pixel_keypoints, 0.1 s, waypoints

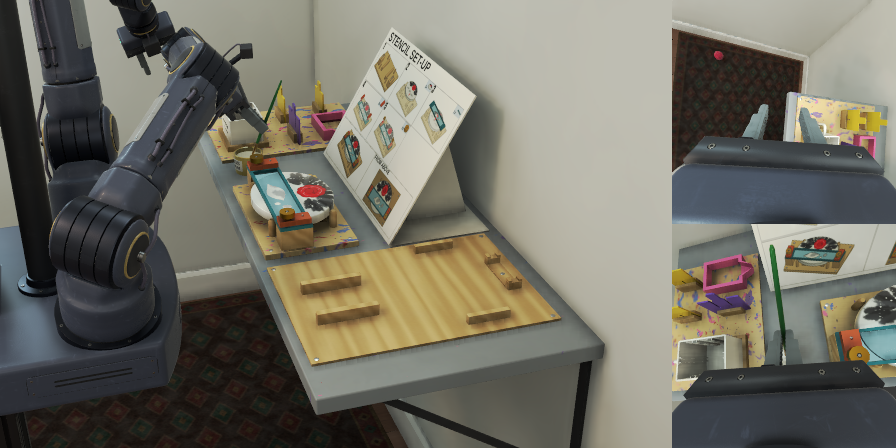R -152 -199 1973, 60 58 56, 25 53 -81, 5. L -381 -345 2108, 9 49 87, 92 -38 12, 45. Base. Camera 838, -1 -88 -47

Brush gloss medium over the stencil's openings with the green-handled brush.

R384269491422326490424332493 L309205500337252500309268500 B500500500
